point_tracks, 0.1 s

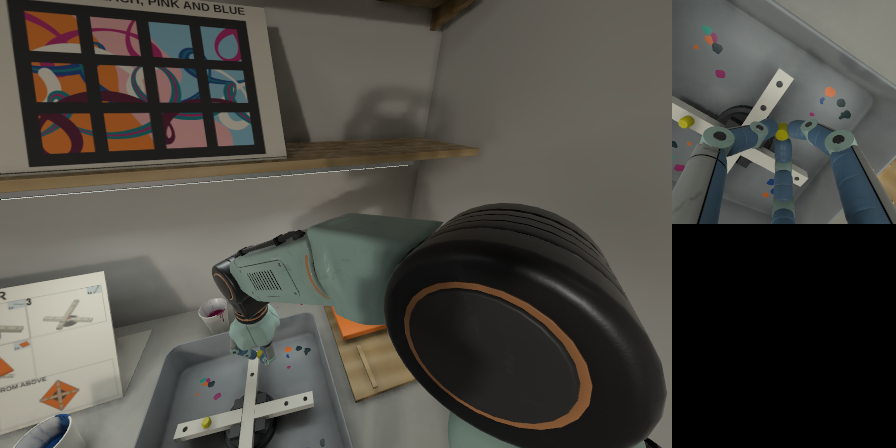R -172 292 512, -7 83 55, 95 -11 29, 11, tips 0 -16 146, 10 7 147, -11 5 146. Base. Camera 613, 0 -88 -47
0: (253.1, 319.4, 0.447)
1: (252.7, 352.8, 0.508)
2: (266.8, 349.1, 0.517)
3: (0.000, -0.016, 0.146)
4: (0.010, 0.007, 0.147)
5: (-0.011, 0.005, 0.146)
base: (0.000, 0.000, 0.000)

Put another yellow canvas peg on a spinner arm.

0: (240.2, 325.3, 0.451)
1: (245.3, 361.0, 0.507)
2: (254.7, 358.3, 0.512)
3: (0.000, -0.009, 0.142)
4: (0.000, 0.001, 0.142)
5: (0.000, 0.000, 0.140)
